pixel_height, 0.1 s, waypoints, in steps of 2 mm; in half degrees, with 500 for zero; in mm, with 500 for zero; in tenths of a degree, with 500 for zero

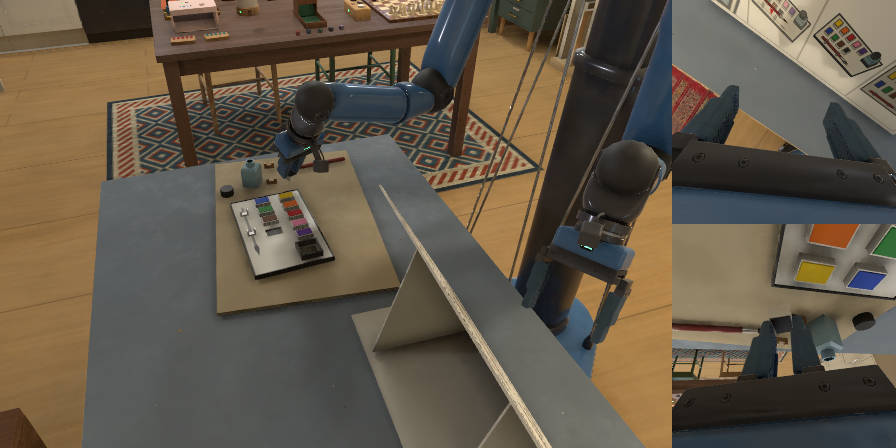R -115 621 997, -31 88 36, -75 1 -66, 20. L 320 576 516, -30 87 -40, -67 11 74, 94. Base. Camera 1505, -1 62 79, 100 1 0

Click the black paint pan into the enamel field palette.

R278189445494424494480 L563315465501500499500 B500500500
